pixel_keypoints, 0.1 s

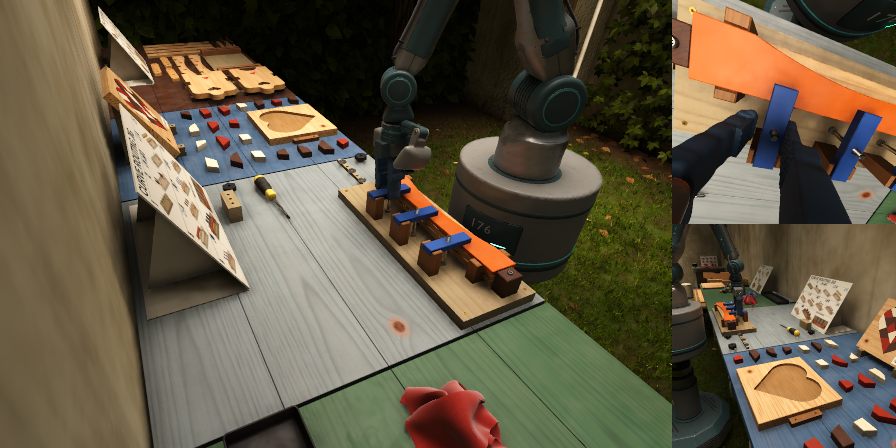R 135 -74 1004, 2 87 50, 45 44 -78, 34. Base. Camera 597, 3 -82 -58

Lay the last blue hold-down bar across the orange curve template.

R559372489549437493563452487 B500500500
